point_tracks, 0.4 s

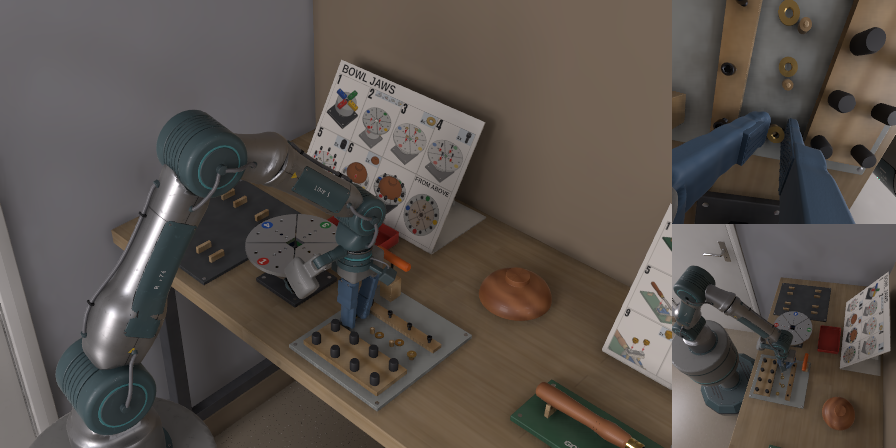R 27 183 1775, -5 84 54, -72 34 -61, 17. Base. Camera 1202, -1 -81 -59
0: (353.0, 266.8, 1.710)
1: (355.8, 313.6, 1.786)
2: (342.3, 321.3, 1.764)
base: (0.000, 0.000, 0.000)

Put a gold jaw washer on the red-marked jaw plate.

0: (350.5, 246.8, 1.686)
1: (352.8, 295.4, 1.761)
2: (340.5, 302.2, 1.741)
